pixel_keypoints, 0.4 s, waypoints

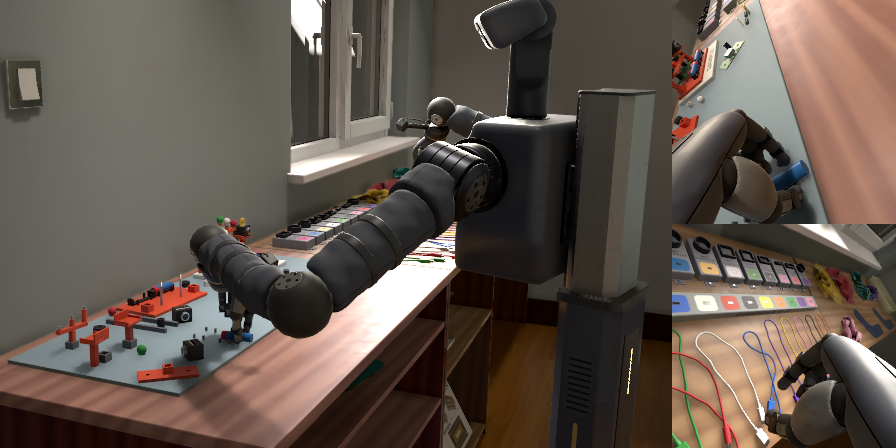R 237 -116 2186, 7 97 24, -27 -22 94, 13, tips 15 27 124, 15 66 126, 7 44 74, -10 40 66, -22 39 60. L -178 207 1538, -2 98 21, -25 20 -95, 13, tips 15 -27 124, 15 -66 125, 6 -43 75, -10 -40 67, -22 -39 60. Base. Camera 551, 2 -98 -21

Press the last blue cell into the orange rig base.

R584369500587436502585433498t500500500i500500500m500500500r500500500l500500500 L405570500404664502408657498t500494500i501507500m500500500l500500500 B500500500
